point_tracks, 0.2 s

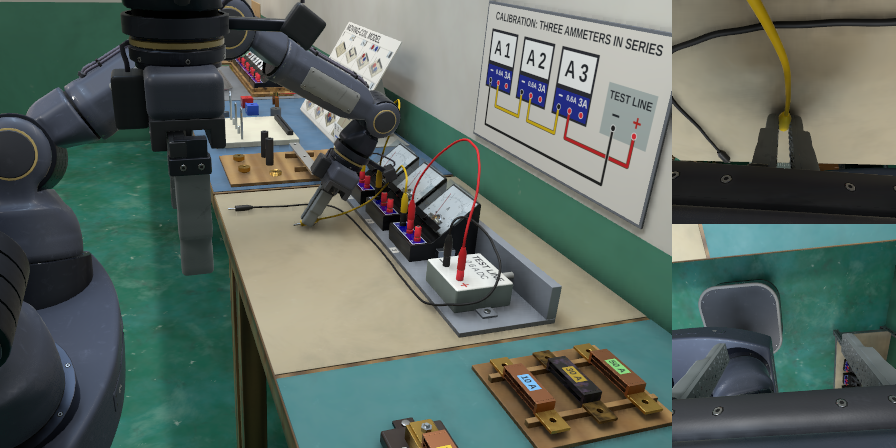R -111 -2 481, -3 91 40, 28 40 -87, 110. L -49 -12 1164, -53 80 27, 15 40 -90, 10. Base. Camera 479, 3 -91 -40
0: (177.8, 59.4, 0.433)
1: (182.3, 190.3, 0.538)
2: (196.7, 258.6, 0.425)
10: (343.4, 162.1, 1.132)
11: (309.1, 219.4, 1.151)
12: (307.3, 213.1, 1.177)
base: (0.000, 0.000, 0.000)

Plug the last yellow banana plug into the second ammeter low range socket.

0: (177.6, 59.3, 0.433)
1: (182.2, 190.3, 0.538)
2: (196.5, 258.5, 0.425)
10: (344.7, 150.9, 1.124)
11: (311.6, 208.6, 1.149)
12: (310.3, 204.4, 1.167)
